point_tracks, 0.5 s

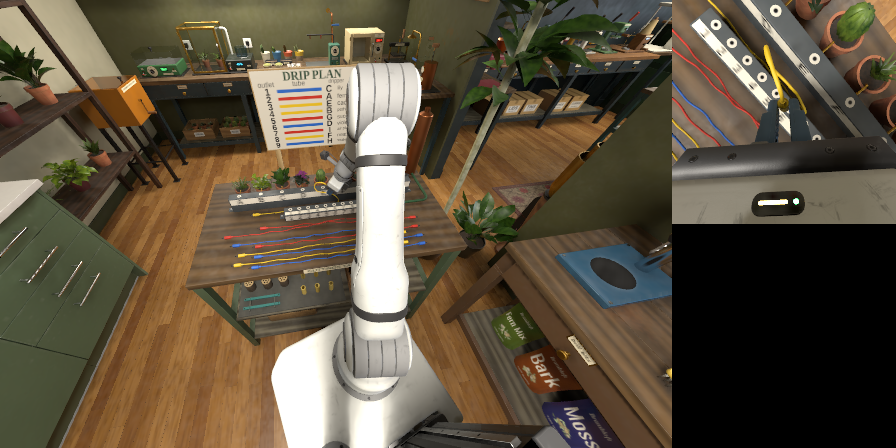R -20 -134 894, -34 33 88, 46 -76 46, 12. Base. Head -26 49. Camera 719, 0 -66 -75
0: (340.7, 173.9, 0.788)
1: (328.0, 192.2, 0.887)
2: (331.7, 186.8, 0.901)
base: (0.000, 0.000, 0.000)
head: (-0.461, 0.855)

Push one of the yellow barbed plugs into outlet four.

0: (331.1, 186.2, 0.819)
1: (315.3, 197.4, 0.915)
2: (318.5, 194.8, 0.925)
